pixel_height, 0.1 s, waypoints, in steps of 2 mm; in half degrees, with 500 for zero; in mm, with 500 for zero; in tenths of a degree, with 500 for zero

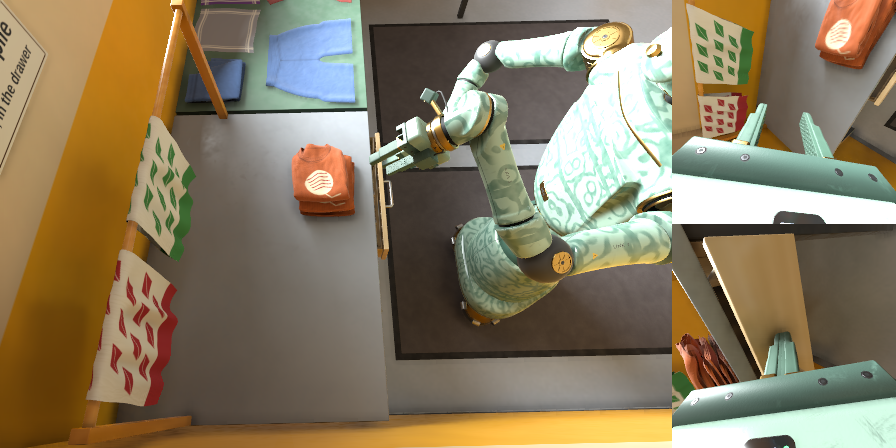R 165 1160 759, -78 62 -2, 62 78 1, 0. L 93 672 440, -72 69 -2, 69 72 2, 47. Base. Camera 1896, -1 91 41, 100 1 0

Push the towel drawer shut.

R378163368501501500501 L379158622500500501500 B500500500
